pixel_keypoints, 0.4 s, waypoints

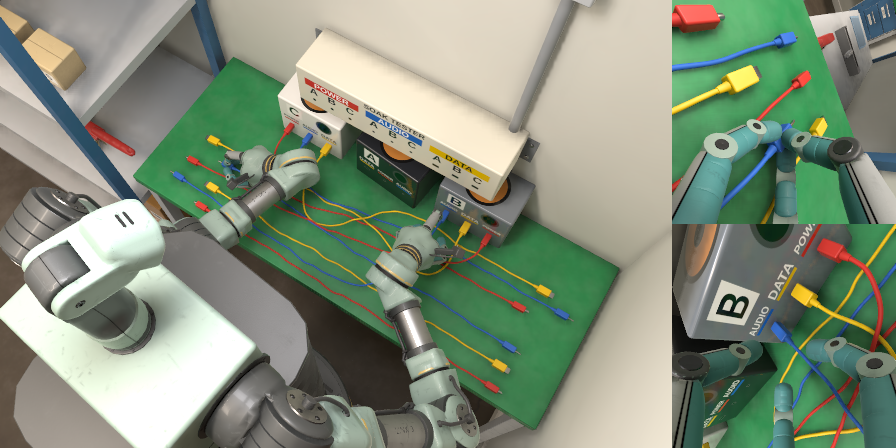R 203 11 1376, 43 -35 83, -33 80 51, 44, tips 0 -30 147, 27 15 147, -26 15 147. L -246 -138 1520, -71 -10 69, -54 -54 -64, 5, tips 0 6 145, 13 -3 147, -11 -4 147. Base. Camera 1372, -3 -38 -93

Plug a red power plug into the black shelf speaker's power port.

R574541497600488496587528499t500500500i500500500m500500500 L426409488390402490396409487t500497498i488503495m510503495 B500500500
